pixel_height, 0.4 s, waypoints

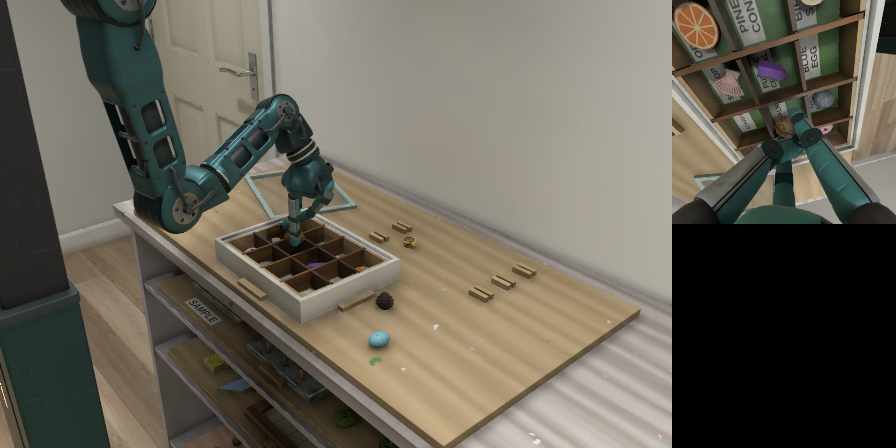R -75 600 1171, -14 99 2, -98 -14 11, 38, tips 0 32 134, 14 8 162, -29 17 164. Base. Camera 694, 0 45 90, 100 1 0

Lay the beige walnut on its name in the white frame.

R301249055500499500483t500498500i495497499m508497499 B500500500
